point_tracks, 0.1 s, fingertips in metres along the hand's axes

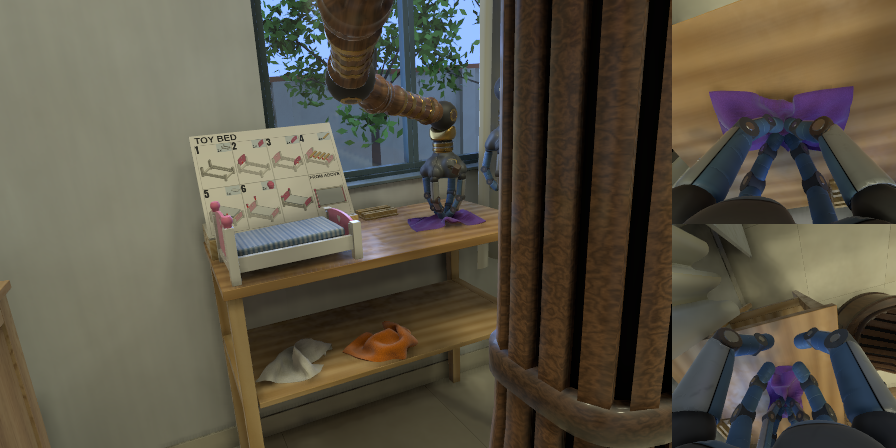R 518 -116 1370, 8 96 26, -63 25 -74, 46, tips 0 -33 179, 33 0 179, 0 33 179, -33 0 179. L 324 -37 1365, 8 96 26, -62 25 -74, 8, tips 0 14 180, 14 0 180, 0 -13 180, -12 1 180. Base. Camera 1144, -8 -96 -26
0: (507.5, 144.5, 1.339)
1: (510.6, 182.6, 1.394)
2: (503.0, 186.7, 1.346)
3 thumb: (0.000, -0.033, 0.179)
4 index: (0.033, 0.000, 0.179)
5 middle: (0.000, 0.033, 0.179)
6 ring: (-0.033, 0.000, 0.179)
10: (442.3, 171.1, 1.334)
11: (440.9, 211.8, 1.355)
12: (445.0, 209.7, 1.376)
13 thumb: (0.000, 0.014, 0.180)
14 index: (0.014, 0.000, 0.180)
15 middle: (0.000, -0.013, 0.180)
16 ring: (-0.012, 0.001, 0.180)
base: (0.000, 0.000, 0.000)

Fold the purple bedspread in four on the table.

0: (507.5, 144.5, 1.339)
1: (510.6, 182.6, 1.394)
2: (503.0, 186.8, 1.346)
6 ring: (-0.034, 0.000, 0.179)
10: (442.3, 167.4, 1.331)
11: (441.5, 208.0, 1.355)
12: (444.5, 206.5, 1.370)
13 thumb: (0.000, -0.009, 0.166)
14 index: (-0.018, 0.000, 0.158)
15 middle: (0.000, 0.019, 0.157)
16 ring: (0.020, 0.000, 0.157)
